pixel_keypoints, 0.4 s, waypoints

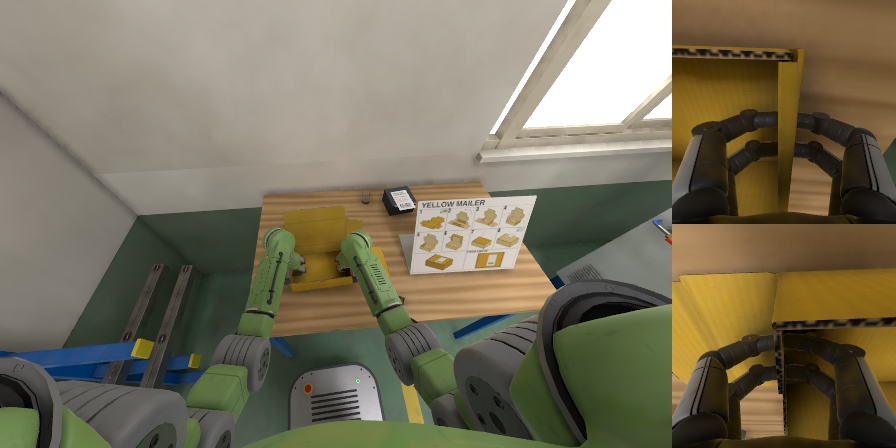R 53 166 906, -4 41 91, -99 10 -9, 0, tips 19 -8 130, 18 5 131, -18 7 129, -18 -7 129. L -174 187 879, -2 53 85, -99 11 -9, 5, tips 18 11 127, 18 -10 127, -18 -10 127, -18 11 127. Base. Head -7 53. Camera 827, 0 -61 -80

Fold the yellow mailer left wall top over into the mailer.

R515548502514559502510560502t500512492i498482488m498476478r498525478 L450551499453569500456569499t500491494i500515491m500518489r500481489 B500500500
